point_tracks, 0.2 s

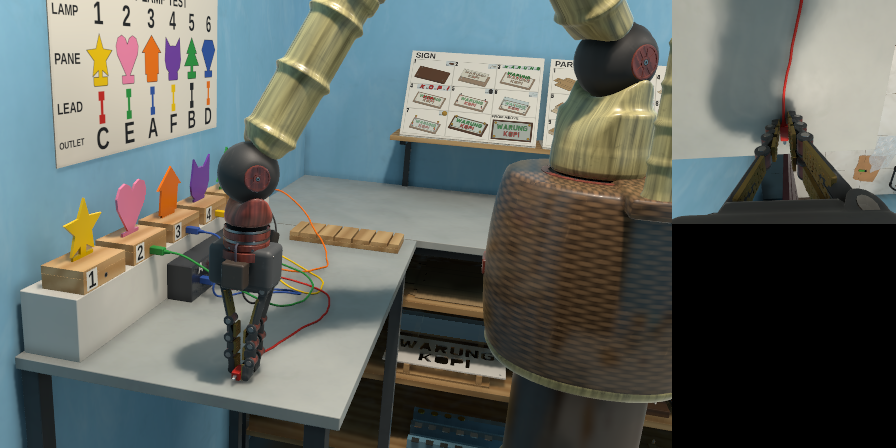R -135 198 927, -7 96 27, 96 13 -23, 12. Base. Camera 471, 6 -96 -27
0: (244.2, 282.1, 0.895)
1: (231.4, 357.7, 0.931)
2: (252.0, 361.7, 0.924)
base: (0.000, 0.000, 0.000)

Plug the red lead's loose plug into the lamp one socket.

0: (238.8, 262.2, 0.890)
1: (230.5, 339.3, 0.926)
2: (242.8, 342.4, 0.919)
